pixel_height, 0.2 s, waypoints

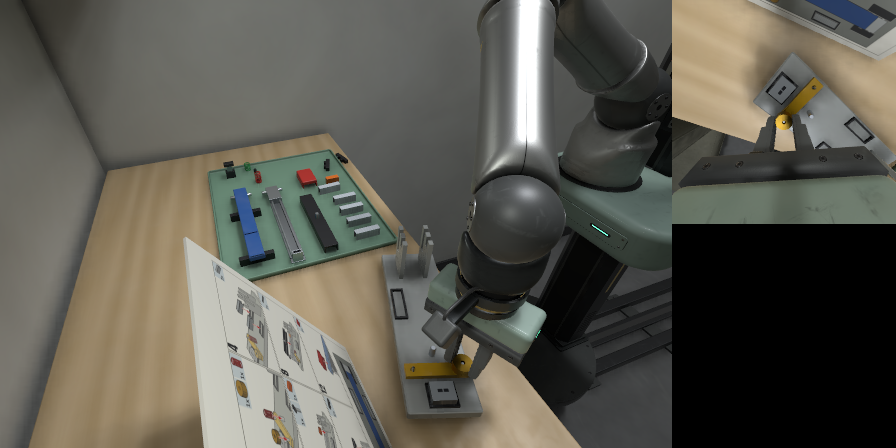R 152 422 253, 0 100 0, -73 0 68, 23. Camera 469, -2 62 78, 100 2 0

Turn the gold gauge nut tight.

R463359046500552500477
